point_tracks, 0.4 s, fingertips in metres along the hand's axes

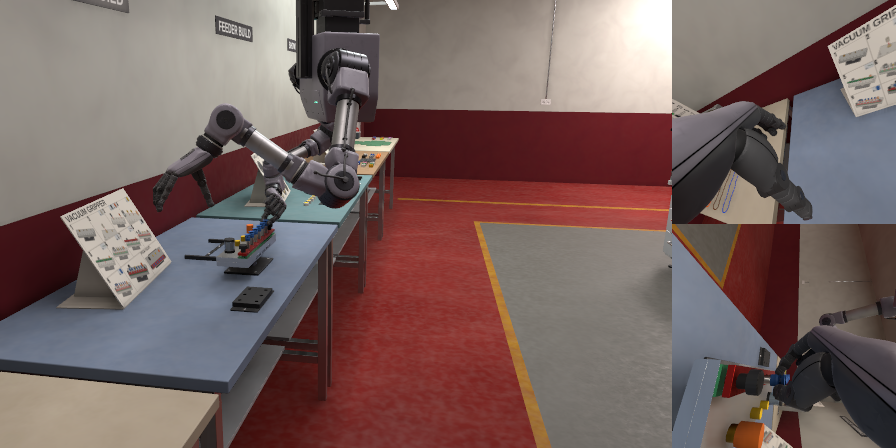R -250 -12 2000, -48 72 -50, 71 -2 -71, 4, tips 14 34 124, 22 60 125, 5 45 63, -12 43 56, -28 40 51. L -359 -48 1337, -1 97 24, 95 -7 30, 96, tips 15 12 123, 26 -105 124, 5 -106 125, -16 -106 122, -40 -102 103. Base. Camera 615, 1 -97 -24
0: (282.8, 196.3, 2.060)
1: (263.0, 219.8, 2.009)
2: (267.1, 219.7, 1.992)
3 thumb: (0.014, 0.034, 0.124)
4 index: (0.022, 0.060, 0.125)
5 middle: (0.005, 0.045, 0.063)
6 ring: (-0.012, 0.043, 0.056)
7 little: (-0.028, 0.040, 0.051)
10: (181.4, 152.4, 1.308)
11: (209.0, 201.5, 1.354)
12: (158.8, 204.1, 1.319)
13 thumb: (0.015, 0.012, 0.123)
14 index: (0.026, -0.105, 0.124)
15 middle: (0.005, -0.106, 0.125)
16 ring: (-0.016, -0.106, 0.122)
17 little: (-0.040, -0.102, 0.103)
base: (0.000, 0.000, 0.000)

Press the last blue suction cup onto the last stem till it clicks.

0: (282.7, 195.2, 2.059)
1: (263.3, 218.8, 2.007)
2: (266.8, 218.7, 1.992)
3 thumb: (0.019, 0.048, 0.120)
4 index: (0.021, 0.046, 0.119)
7 little: (-0.027, 0.040, 0.051)
10: (181.4, 152.3, 1.307)
11: (209.1, 201.4, 1.354)
12: (158.8, 204.0, 1.319)
